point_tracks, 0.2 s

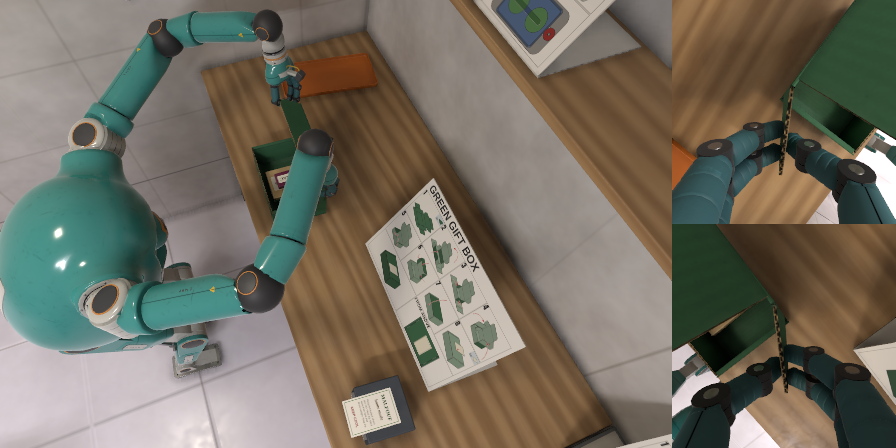R -40 -91 1108, 1 27 96, 96 27 -8, 0, tips 0 -7 145, 12 6 147, -12 8 146. L -134 -338 1241, 13 58 81, -60 69 -40, 0, tips 0 7 145, 12 -7 147, -12 -8 146. Base. Camera 1979, 3 -47 -88
0: (317.0, 168.1, 0.993)
1: (315.3, 185.8, 1.109)
2: (322.9, 187.9, 1.107)
3: (0.000, -0.007, 0.145)
4: (0.012, 0.006, 0.147)
5: (-0.012, 0.008, 0.146)
10: (277.8, 66.4, 1.144)
11: (285.3, 105.2, 1.237)
12: (289.9, 101.1, 1.245)
13: (0.000, 0.007, 0.145)
14: (0.012, -0.007, 0.147)
15: (-0.012, -0.008, 0.146)
base: (0.000, 0.000, 0.000)

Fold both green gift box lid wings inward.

0: (306.9, 167.0, 0.995)
1: (309.8, 181.9, 1.114)
2: (316.5, 185.5, 1.110)
3: (0.000, 0.013, 0.134)
4: (0.012, -0.011, 0.139)
5: (-0.012, -0.008, 0.139)
10: (271.1, 71.0, 1.137)
11: (283.4, 109.7, 1.227)
12: (286.4, 104.9, 1.236)
13: (0.000, -0.014, 0.133)
14: (0.012, 0.010, 0.138)
15: (-0.012, 0.008, 0.139)
